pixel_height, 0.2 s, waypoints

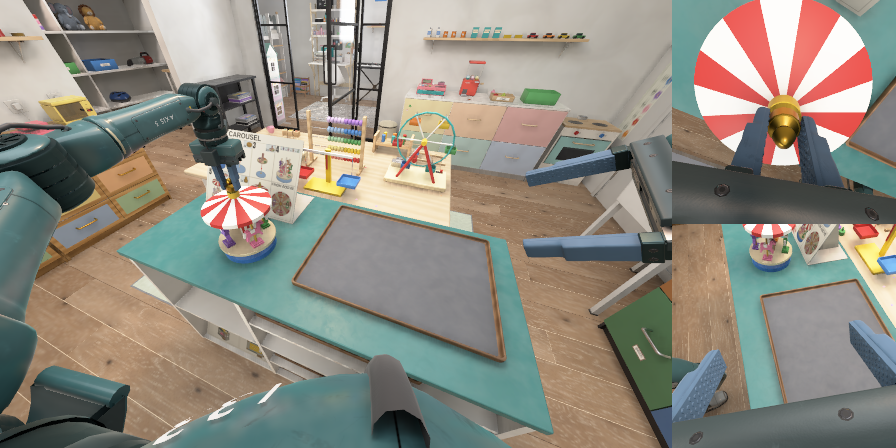R 239 159 211, -65 58 49, 46 -20 86, 110. L -290 323 535, 1 100 0, 99 -1 -13, 26. Base. Camera 557, 0 66 75, 100 0 0

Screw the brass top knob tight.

R539206400 L229184234501555500488 B500500500
